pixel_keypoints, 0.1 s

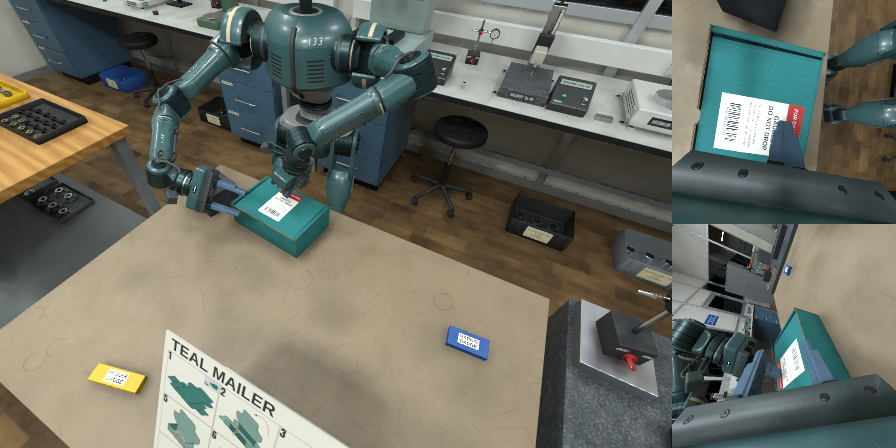R -253 -56 830, 93 35 9, -36 89 28, 49. L -141 -90 923, -28 49 83, 59 -59 55, 0. Base. Camera 719, 3 -68 -74

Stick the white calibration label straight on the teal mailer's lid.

R348430502396433500388475503 L452417476447454479442459479 B500500500
